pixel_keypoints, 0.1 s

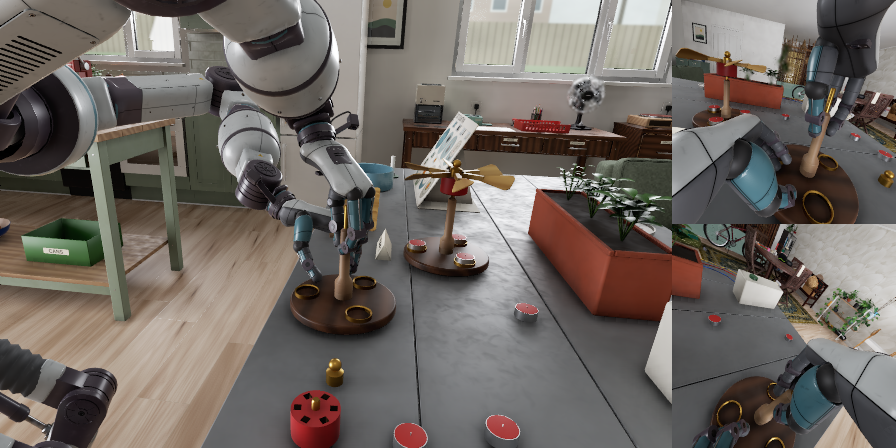R 17 28 740, -3 94 33, 50 30 -81, 10, tips 21 39 153, 34 69 155, 9 70 154. L -11 89 826, 18 90 -39, -98 16 -8, 33, tips 22 -31 152, 34 -85 155, 9 -85 154. Base. Camera 406, 3 -94 -34

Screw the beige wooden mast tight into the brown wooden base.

R514421500502521495520528506t499500500i500500500m500501500 L483491503477580504509571505t482511499i500500500m500501500 B500500500
